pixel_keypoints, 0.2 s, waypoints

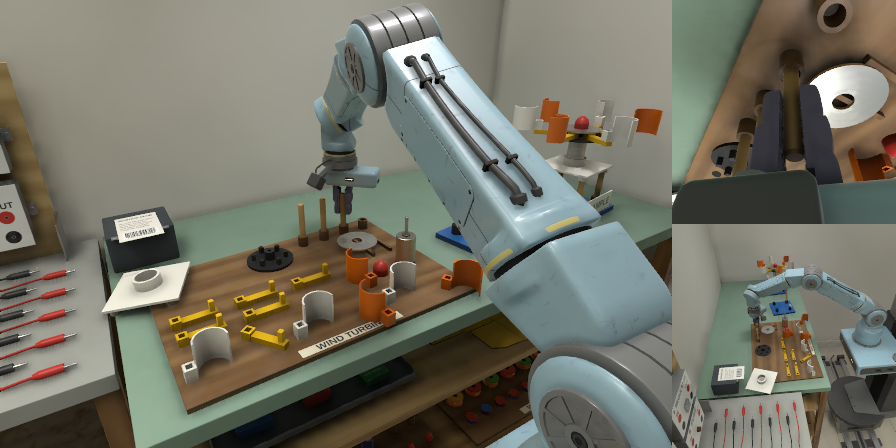R 10 -35 910, 2 91 42, 96 10 -27, 10. Base. Camera 417, -3 -91 -42

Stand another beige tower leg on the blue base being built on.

R503386498498470497510472499 B500500500
